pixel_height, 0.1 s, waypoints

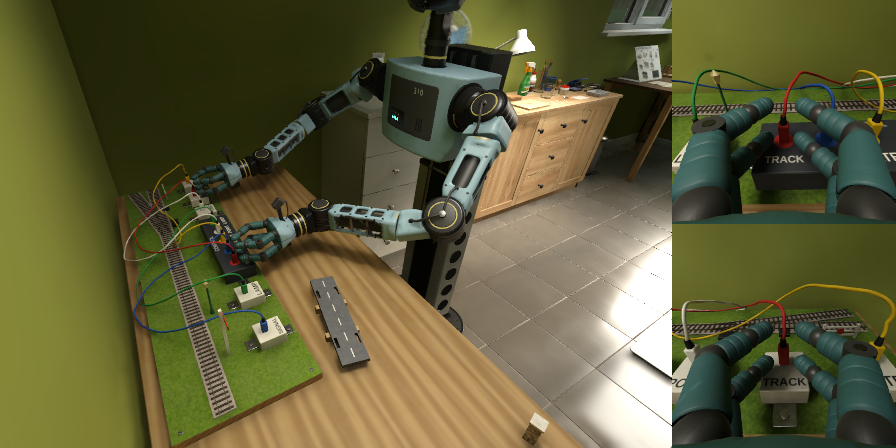R -418 526 1013, -85 16 -50, -51 1 86, 19, tips 19 -17 132, 19 18 131, -19 18 131, -19 -18 131. L -211 516 679, -85 12 -50, -50 5 86, 18, tips 19 18 131, 19 -17 131, -19 -18 131, -19 18 131. Base. Camera 605, 2 55 84, 100 -3 0

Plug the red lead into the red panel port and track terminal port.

R210168119500500500499t500499499i500500500m500499500r500500500 L260230127500500500499t500500501i500500501m500501500r500501500 B500500500
